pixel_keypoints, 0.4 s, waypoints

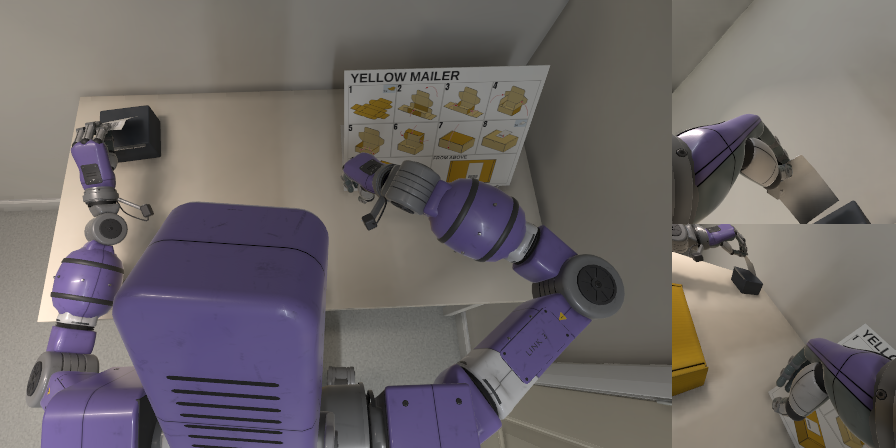R 45 -68 836, -2 32 95, -59 -77 25, 16, tips 15 31 124, 21 62 125, 4 62 126, -12 63 121. L -499 -204 864, -16 -77 61, 4 61 79, 0, tips 15 -43 123, 19 -52 125, 5 -52 125, -11 -47 119. Base. Camera 1721, 1 -32 -95

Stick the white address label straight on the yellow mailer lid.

R525412500526462499514439501t500500500i500500500m500499500r500500500 L249415449264360451258348449t505474486i501518491m500511494r500500500 B500500500
